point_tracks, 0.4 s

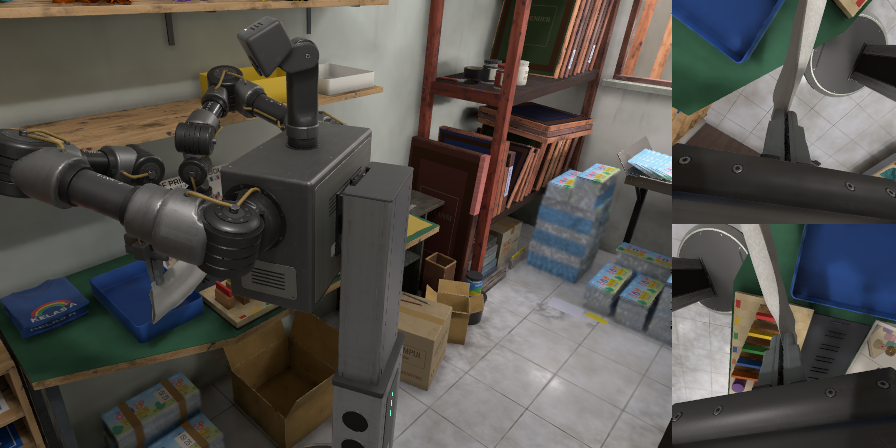R -358 45 1329, -2 89 46, -94 -17 28, 2. L -424 131 1158, -3 89 46, 94 17 -28, 2. Base. Camera 895, 2 -89 -46
0: (198.7, 199.3, 1.274)
1: (207.0, 240.2, 1.325)
2: (199.9, 238.7, 1.332)
10: (148.7, 233.6, 1.103)
11: (160.3, 279.0, 1.155)
12: (152.4, 277.0, 1.161)
base: (0.000, 0.000, 0.000)

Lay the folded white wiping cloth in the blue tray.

0: (198.2, 199.6, 1.272)
1: (206.2, 240.4, 1.324)
2: (199.9, 239.1, 1.330)
10: (148.5, 234.1, 1.101)
11: (159.7, 279.4, 1.153)
12: (152.6, 277.7, 1.159)
base: (0.000, 0.000, -0.034)
